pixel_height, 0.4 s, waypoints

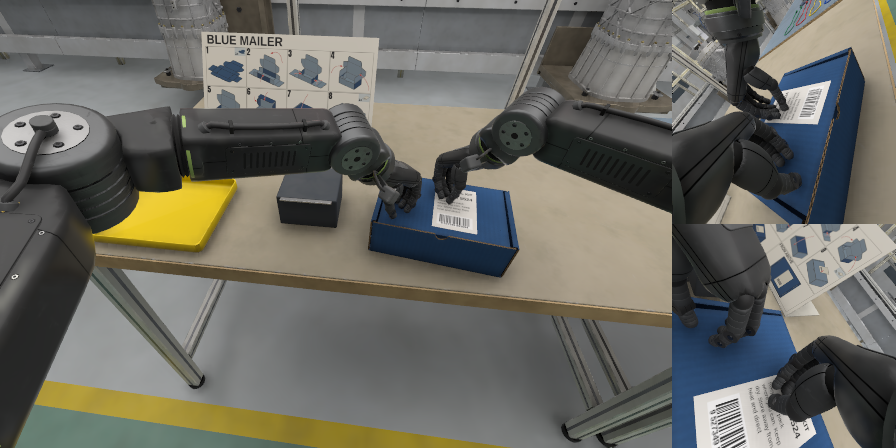R 206 380 460, 3 100 -7, -41 7 91, 5, tips 12 29 104, 18 45 104, 4 47 104, -11 51 102, -23 52 92. L 113 380 419, 6 100 4, -83 7 -56, 16, tips 13 -25 105, 18 -54 105, 3 -54 105, -10 -54 102, -23 -56 91. Base. Head 0 45. Camera 469, 0 70 71, 100 0 0

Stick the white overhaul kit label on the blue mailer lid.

R445190085500500499510t500501500i500511504m499509504r500500500l500500500 L398211082500500500504t498504500i500501500l500500500 B500500500
